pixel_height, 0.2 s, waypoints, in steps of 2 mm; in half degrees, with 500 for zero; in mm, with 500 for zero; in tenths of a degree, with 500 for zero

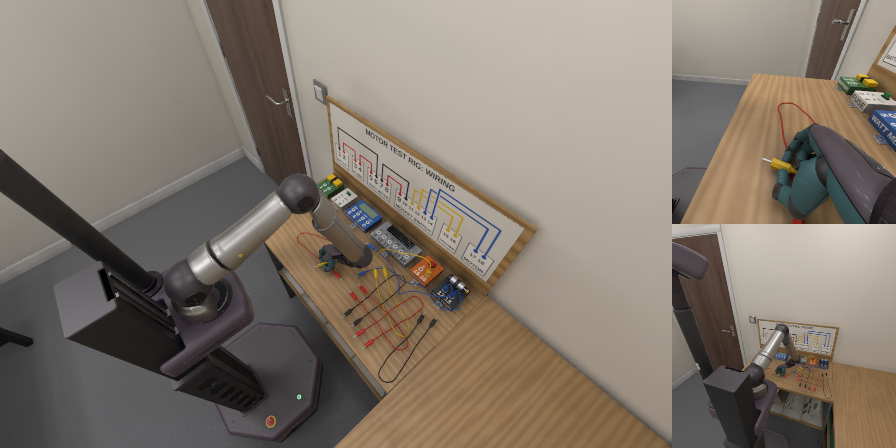R -126 1037 578, -47 87 -17, -34 0 94, 1, tips 18 34 106, 19 57 108, 6 44 69, -10 40 61, -21 40 55. Base. Camera 1862, -6 80 60, 100 7 0

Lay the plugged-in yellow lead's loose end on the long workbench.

R320260432500501500499t500502499i501495498m500500497r500500498l500500499 B500500500
